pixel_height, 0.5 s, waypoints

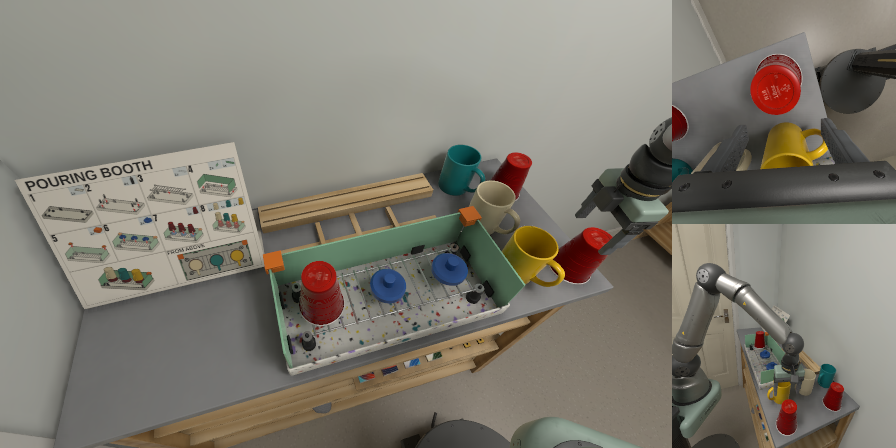R 523 524 395, 1 100 0, 3 0 -100, 83. Base. Camera 682, -1 78 62, 100 1 0

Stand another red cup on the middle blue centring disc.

R609227156501501501500 B500500500
